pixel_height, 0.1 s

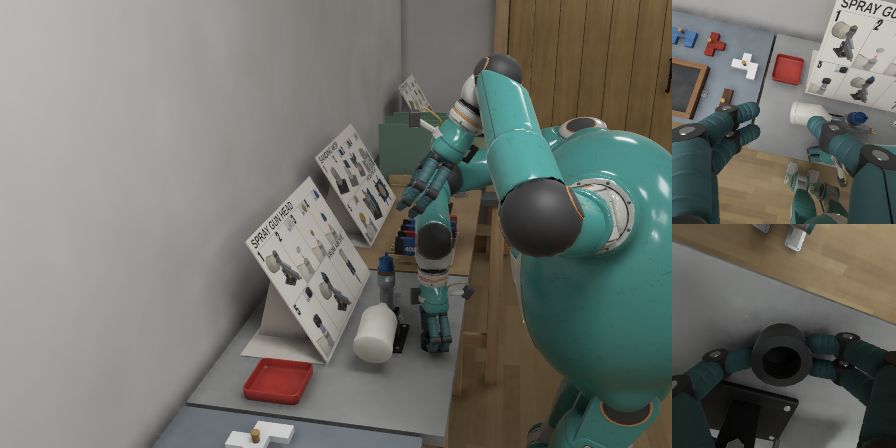R 164 731 1139, -1 100 0, 13 0 -99, 40, tips 0 -32 131, 12 25 130, -12 25 130. L 103 352 984, -57 82 6, 9 -1 100, 43, tips 0 31 145, 12 -30 147, -12 -30 147. Base. Camera 739, -2 37 93, 100 5 0

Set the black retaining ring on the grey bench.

R431340016500501500505t500497500i500503500m500503500 L408198387500500500501t500500500i500500500m500500499 B500500500
